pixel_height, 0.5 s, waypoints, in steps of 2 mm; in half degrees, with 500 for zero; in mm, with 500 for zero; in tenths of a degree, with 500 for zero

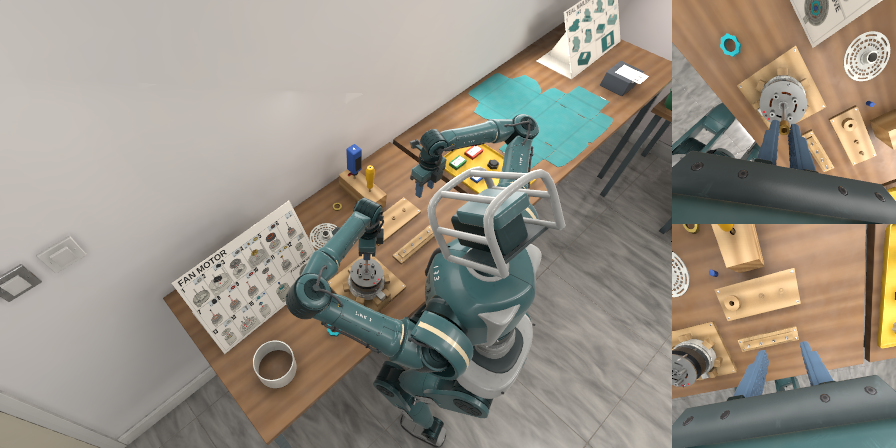R 243 1153 943, 0 100 -1, 76 1 65, 45. L 46 1157 705, 0 100 0, 6 0 100, 14. Base. Camera 2147, -3 82 58, 100 4 0

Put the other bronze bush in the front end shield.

L366259476500500500486 B500500500
